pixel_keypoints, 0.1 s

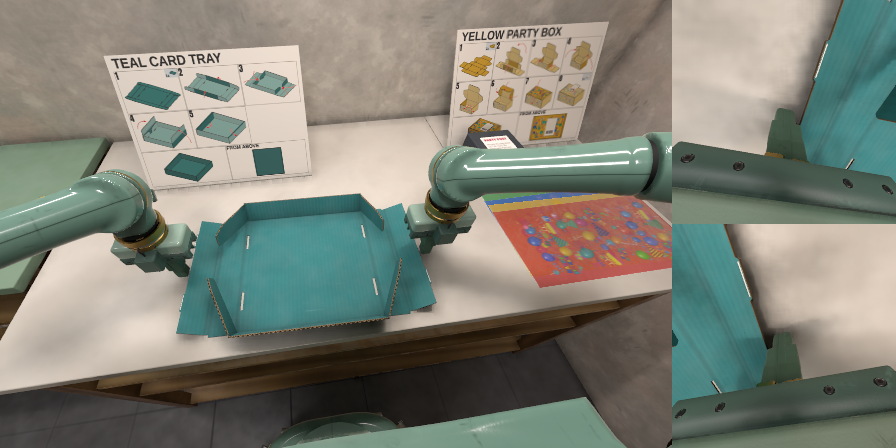R 191 49 574, 2 61 79, 99 -10 6, 0. L -310 93 542, 0 60 80, 99 -10 7, 0. Base. Head -8 53. Camera 1292, 0 -60 -80

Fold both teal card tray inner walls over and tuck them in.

R602479501580535501590533501 L317518503356566503343568502 E500500
